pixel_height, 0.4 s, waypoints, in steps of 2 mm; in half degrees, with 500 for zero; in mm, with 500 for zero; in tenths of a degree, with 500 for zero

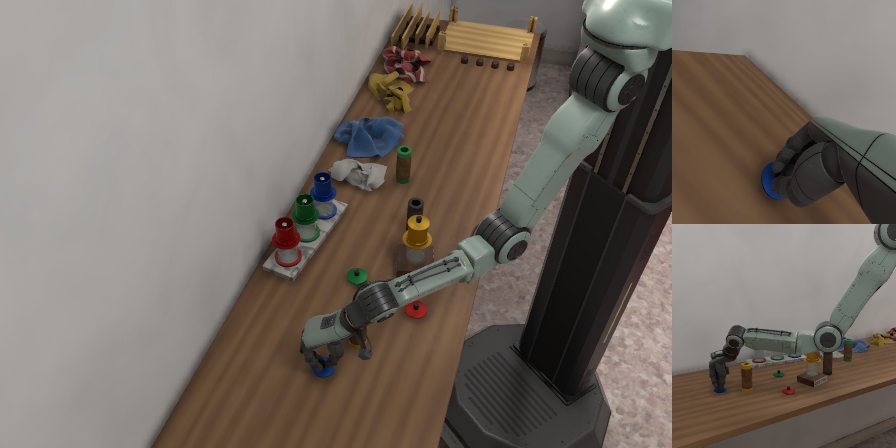R -64 1298 844, 0 100 0, -98 0 18, 4, tips 20 44 148, 31 65 150, 8 69 150, -13 48 74. Base. Camera 2180, -2 70 71, 100 3 0

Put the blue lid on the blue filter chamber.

R322354452500500500496t501509497i499497499m500496498r500501496
